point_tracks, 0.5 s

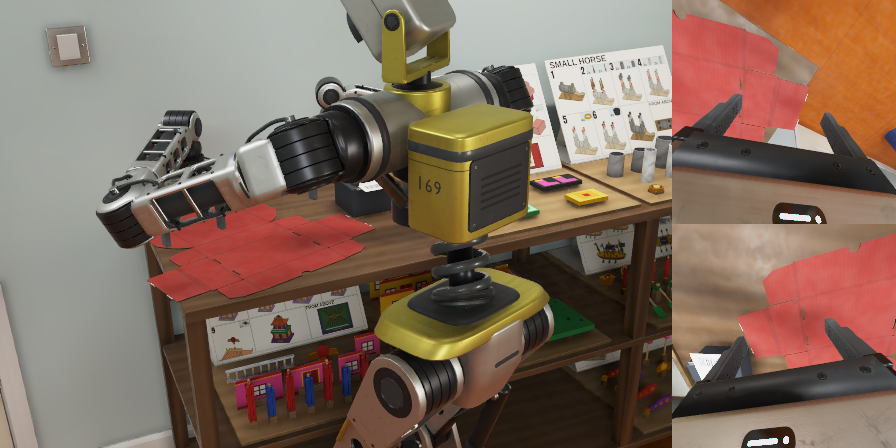R -4 -81 1716, 4 92 38, -77 27 -57, 108. L -276 14 1517, 4 92 39, -78 27 -57, 110. Base. Camera 718, -4 -92 -38
0: (331.0, 133.2, 1.670)
1: (355.4, 179.0, 1.752)
2: (310.3, 193.2, 1.679)
10: (186.1, 171.5, 1.470)
11: (163.0, 239.5, 1.480)
12: (222.0, 220.9, 1.553)
base: (0.000, 0.000, 0.000)

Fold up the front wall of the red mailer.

0: (310.2, 151.0, 1.692)
1: (315.7, 203.5, 1.744)
2: (292.3, 205.3, 1.702)
10: (188.6, 189.3, 1.495)
11: (187.1, 248.8, 1.539)
12: (214.1, 236.1, 1.571)
